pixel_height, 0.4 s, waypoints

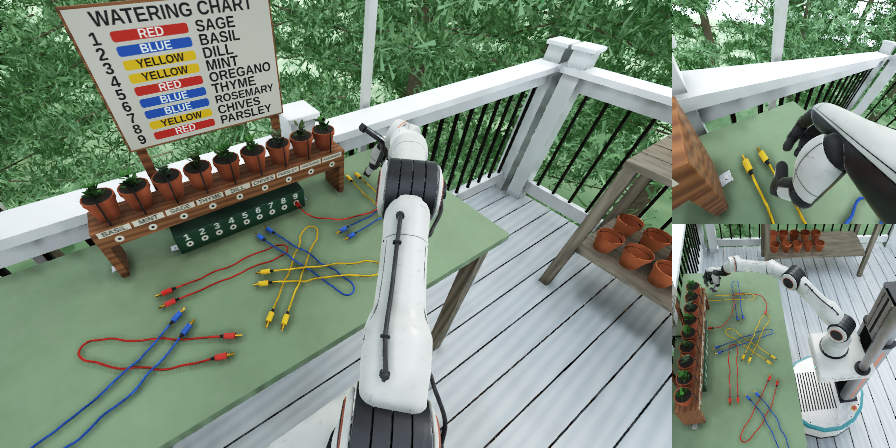R 122 663 977, -39 90 17, 40 0 92, 10, tips 24 44 155, 25 89 157, 9 62 106, -14 57 94, -30 55 84. Base. Head -33 44. Camera 722, 0 69 72, 100 0 0

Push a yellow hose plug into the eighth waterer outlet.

R369172038501498501501t500500500i500500500m500500500r500500500l500500500 B500500500
